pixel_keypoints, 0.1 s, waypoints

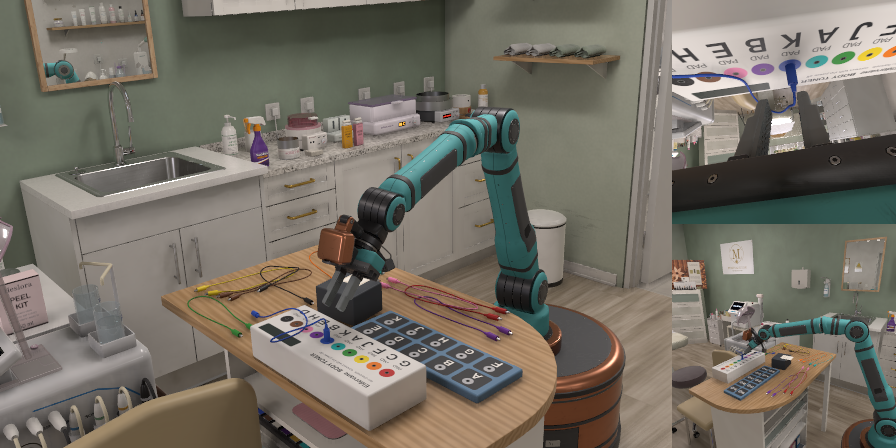R -2 160 1404, -44 86 -26, 74 19 -64, 28. Base. Camera 740, -6 -95 -32

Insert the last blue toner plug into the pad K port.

R499524522477603526497608532 B500500500
